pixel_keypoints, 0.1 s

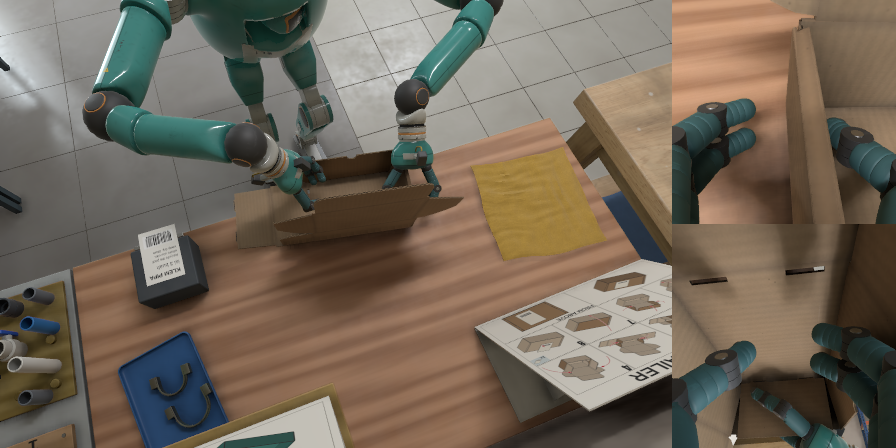R -41 -74 883, 48 26 84, -10 -93 35, 38, tips 0 -28 146, 12 27 146, -12 26 146. L 172 -39 904, 6 96 28, -100 7 -2, 46, tips 0 36 145, 12 -28 147, -12 -28 147. Base. Camera 1646, 1 -36 -93

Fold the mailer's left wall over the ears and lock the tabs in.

R471423519500470519498431519t500499500i500500500m500500500 L575392500561474500589471500t500500501i500500500m500500500 B500500500
